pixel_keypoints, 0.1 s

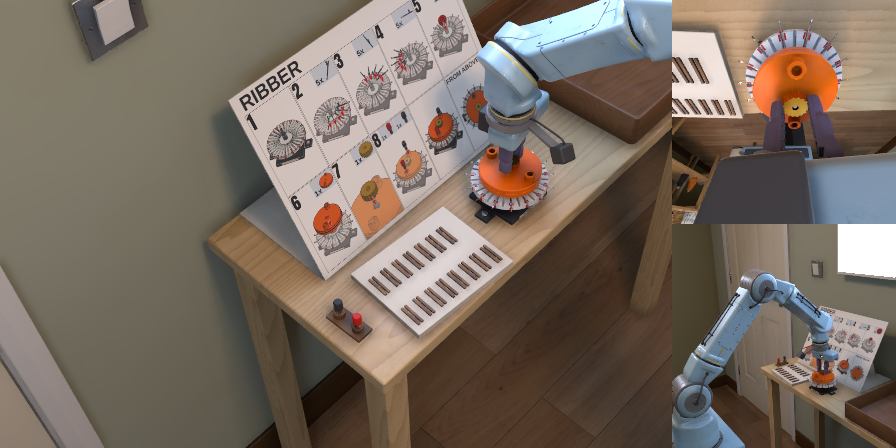R 248 -89 1408, 8 63 77, 57 -66 48, 23. Camera 1887, -8 -64 -77

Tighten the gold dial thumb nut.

R671313503660407508672400496
